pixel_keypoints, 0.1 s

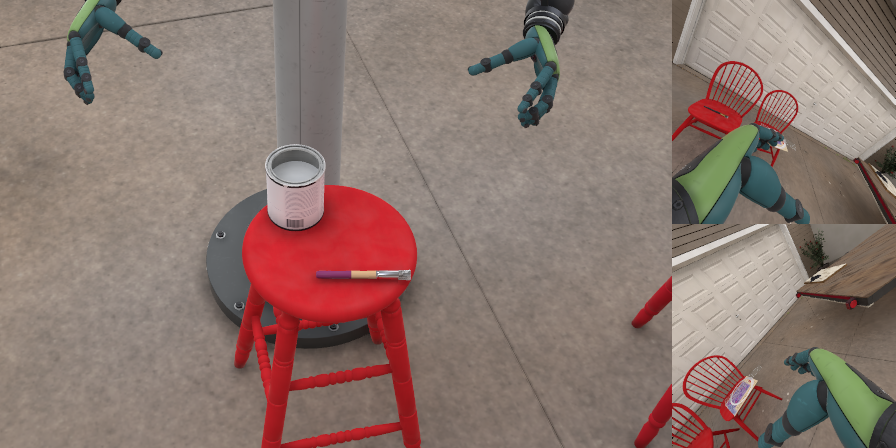R -318 -228 1338, 62 77 -15, -75 53 -39, 96, tips 15 -12 123, 21 106 124, 4 106 125, -13 107 122, -28 104 102. L 251 -207 1386, -81 56 -17, -54 -61 58, 96, tips 15 12 123, 21 -106 124, 4 -106 125, -13 -107 122, -28 -104 102. Camera 1881, 3 -67 -74

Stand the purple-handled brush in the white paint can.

Lm500502500
